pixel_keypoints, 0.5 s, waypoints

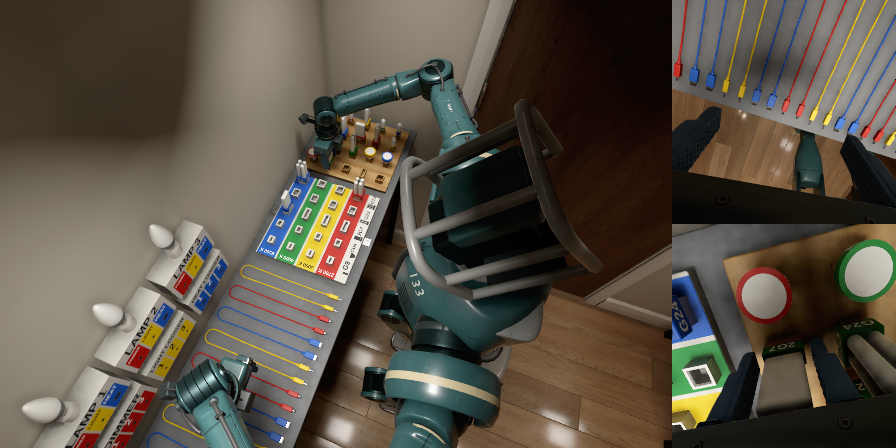R -21 -208 1256, 4 49 87, 37 -82 44, 48. L -183 337 750, 4 48 87, 27 -85 46, 110. Base. Camera 1045, -4 -48 -87

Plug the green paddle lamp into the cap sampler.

R490363500491407507494397493 L386751500 B500500500
